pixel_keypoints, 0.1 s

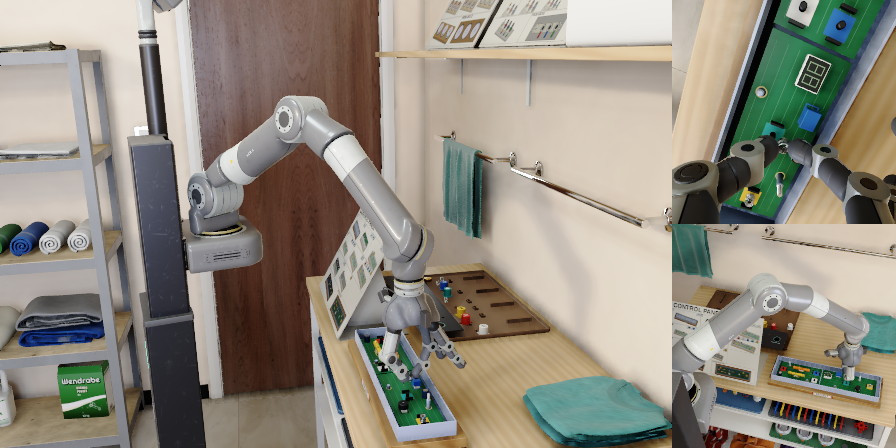R 155 305 1366, 4 96 27, 88 -16 45, 7, tips 0 -17 176, 30 102 172, 0 14 178, -30 108 170. Base. Camera 738, -4 -97 -26

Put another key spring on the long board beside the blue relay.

R570643496566724496575720494t500505498i500500500m500494498r500504497 B500500500
